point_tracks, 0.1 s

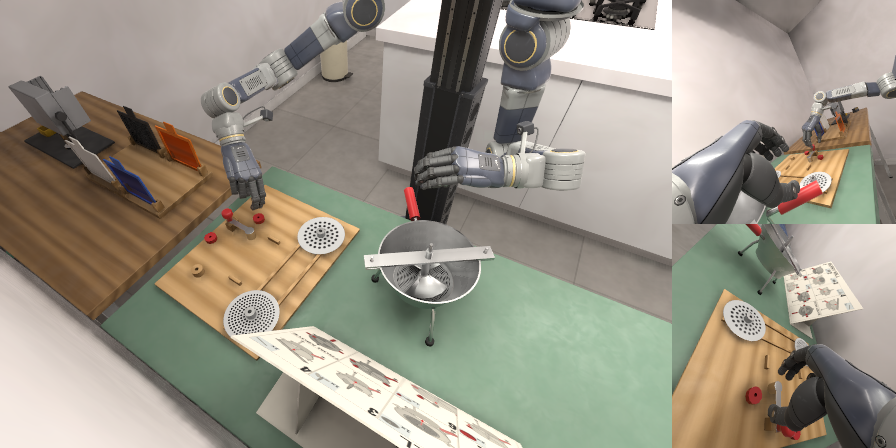R -210 -65 878, -8 77 63, 53 57 -63, 45, tips 15 17 124, 24 76 125, 6 76 125, -10 40 66, -22 39 59. L 194 -97 727, -67 27 70, 74 34 58, 45, tips 14 -17 124, 21 -76 125, 4 -77 125, -12 -78 122, -27 -79 109. Base. Camera 710, -5 -65 -76
0: (247.5, 154.3, 0.802)
1: (246.6, 190.5, 0.898)
2: (256.3, 204.0, 0.857)
3: (0.015, 0.017, 0.124)
4: (0.024, 0.076, 0.125)
5: (0.006, 0.076, 0.125)
6: (-0.010, 0.040, 0.066)
7: (-0.022, 0.039, 0.059)
10: (483.9, 153.1, 0.643)
11: (437.2, 182.9, 0.746)
12: (418.9, 169.8, 0.708)
13: (0.014, -0.017, 0.124)
14: (0.021, -0.076, 0.125)
15: (0.004, -0.077, 0.125)
16: (-0.012, -0.078, 0.122)
17: (-0.027, -0.079, 0.109)
base: (0.000, 0.000, 0.000)

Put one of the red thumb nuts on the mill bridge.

0: (247.0, 156.1, 0.803)
1: (246.8, 191.6, 0.900)
2: (256.6, 205.2, 0.860)
7: (-0.022, 0.040, 0.059)
10: (483.1, 155.6, 0.647)
11: (436.8, 184.9, 0.750)
12: (418.5, 171.9, 0.712)
13: (0.015, -0.017, 0.124)
14: (0.021, -0.077, 0.125)
17: (-0.027, -0.080, 0.109)
